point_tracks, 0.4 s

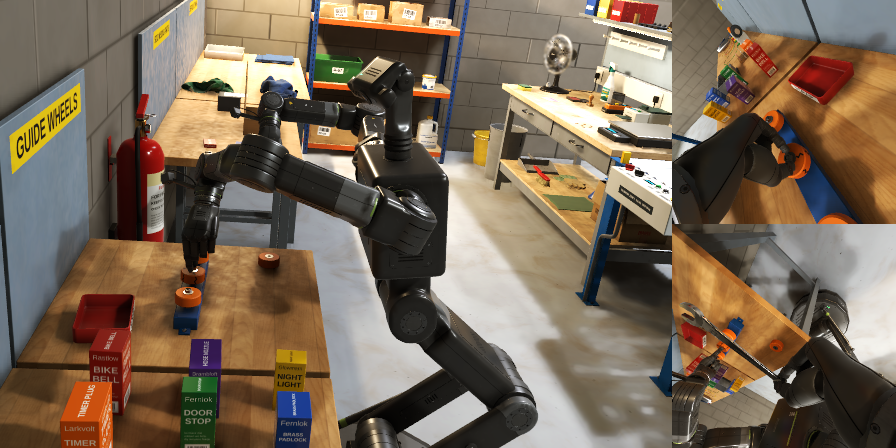R -199 -177 1940, 10 37 -92, -10 93 36, 0, tips 16 39 123, 17 50 125, 6 45 63, -10 43 56, -22 42 51. L -329 91 1615, -10 93 36, 7 -36 93, 6, tips 14 -32 124, 16 -61 126, 7 -45 62, -10 -43 56, -22 -42 51. Base. Camera 782, 10 -93 -36
0: (262.3, 146.9, 2.050)
1: (262.8, 155.3, 1.936)
2: (262.3, 162.2, 1.943)
3: (0.016, 0.039, 0.123)
4: (0.017, 0.050, 0.125)
5: (0.006, 0.045, 0.063)
6: (-0.010, 0.043, 0.056)
7: (-0.022, 0.042, 0.051)
10: (193.0, 213.9, 1.571)
11: (193.0, 260.4, 1.627)
12: (190.1, 265.0, 1.602)
13: (0.014, -0.032, 0.124)
14: (0.016, -0.061, 0.126)
15: (0.007, -0.045, 0.062)
16: (-0.010, -0.043, 0.056)
17: (-0.022, -0.042, 0.051)
base: (0.000, 0.000, 0.000)

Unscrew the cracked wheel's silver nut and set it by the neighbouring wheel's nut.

0: (262.6, 146.8, 2.050)
1: (263.1, 155.1, 1.935)
2: (262.6, 162.1, 1.943)
3: (0.018, 0.068, 0.108)
4: (0.023, 0.020, 0.108)
5: (0.006, 0.044, 0.063)
6: (-0.010, 0.042, 0.056)
10: (193.6, 213.8, 1.571)
11: (198.8, 261.5, 1.623)
12: (185.6, 263.7, 1.606)
13: (0.015, -0.028, 0.124)
14: (0.015, -0.065, 0.126)
15: (0.007, -0.045, 0.070)
16: (-0.010, -0.042, 0.062)
17: (-0.021, -0.039, 0.057)
